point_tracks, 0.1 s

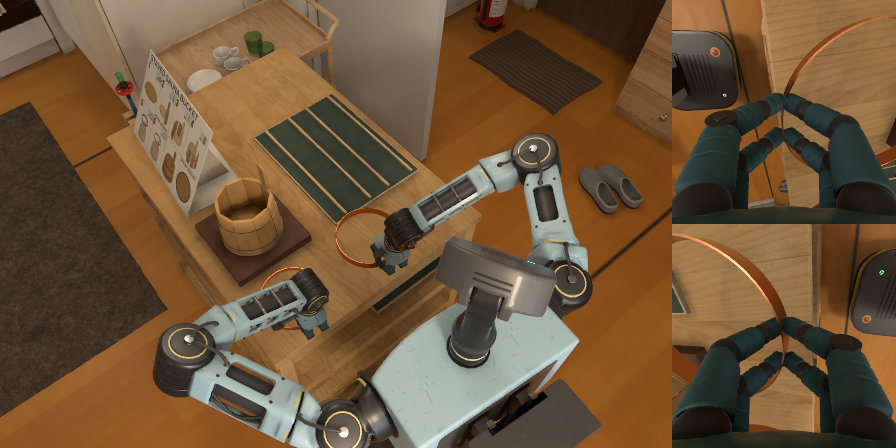R 127 90 1421, -9 37 93, 52 81 -28, 0, tips 18 -5 131, 19 6 131, -19 5 130, -19 -5 130. L -64 234 1337, -3 45 89, -52 -77 37, 0, tips 19 5 130, 19 -6 130, -19 -6 130, -19 6 130. Base. Camera 1328, -5 -57 -82
0: (394.0, 242.6, 1.310)
1: (383.2, 255.3, 1.424)
2: (387.4, 261.9, 1.418)
3: (0.018, -0.005, 0.131)
4: (0.019, 0.006, 0.131)
5: (-0.019, 0.005, 0.130)
6: (-0.019, -0.005, 0.130)
10: (307.4, 304.9, 1.230)
11: (306.0, 317.8, 1.341)
12: (310.2, 324.8, 1.333)
13: (0.019, 0.005, 0.130)
14: (0.019, -0.006, 0.130)
15: (-0.019, -0.006, 0.130)
16: (-0.019, 0.006, 0.130)
base: (0.000, 0.000, 0.000)

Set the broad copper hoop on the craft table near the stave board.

0: (394.5, 242.5, 1.309)
1: (383.4, 255.1, 1.423)
2: (387.6, 261.7, 1.418)
3: (0.019, 0.019, 0.116)
4: (0.017, -0.029, 0.105)
5: (-0.021, -0.028, 0.106)
6: (-0.021, 0.031, 0.100)
10: (307.8, 304.9, 1.229)
11: (306.2, 317.6, 1.340)
12: (310.4, 324.6, 1.333)
13: (0.019, -0.020, 0.113)
14: (0.018, 0.028, 0.104)
15: (-0.020, 0.028, 0.104)
16: (-0.020, -0.027, 0.105)
base: (0.001, 0.023, -0.022)
